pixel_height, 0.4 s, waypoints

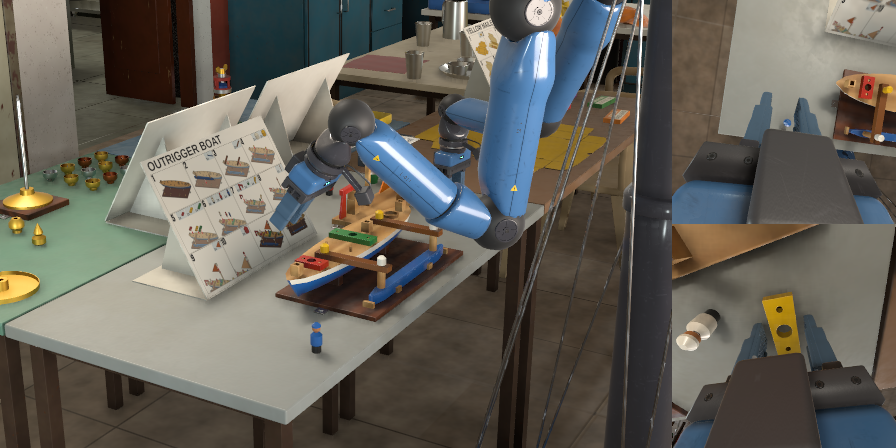R 283 881 2570, 0 100 0, 60 0 80, 48. L -86 638 1761, -49 82 29, 51 1 86, 30. Base. Camera 901, 0 35 94, 100 0 0

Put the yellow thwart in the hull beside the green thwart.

R450199013500501500472 L285216263 B500500500
